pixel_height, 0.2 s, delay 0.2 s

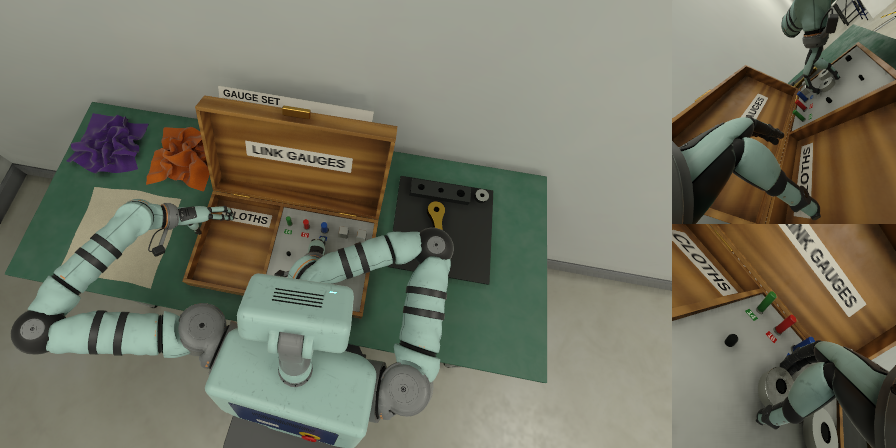R -56 1049 304, 1 100 -3, 19 3 98, 58, tips 12 4 105, 18 75 106, 3 74 105. L -327 980 379, 24 97 9, -90 26 -36, 81, tips 13 10 103, 18 -89 104, 3 -90 105. Base. Camera 1107, 0 93 36, 100 0 0

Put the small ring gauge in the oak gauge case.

R315257064500500500501t500499500i500501500m500501500 L214223127i500500500
